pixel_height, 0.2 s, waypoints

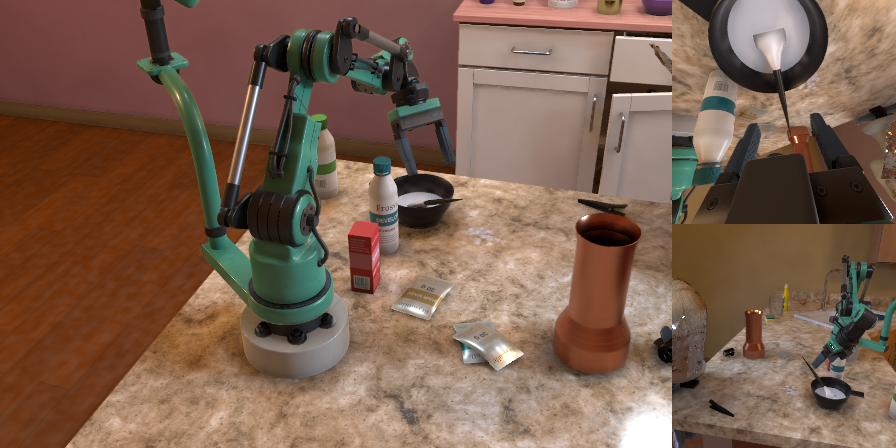R 112 566 1054, 24 82 -51, 90 0 43, 58. Camera 683, -3 54 84, 100 6 0

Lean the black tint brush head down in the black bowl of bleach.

R428137159500501500518
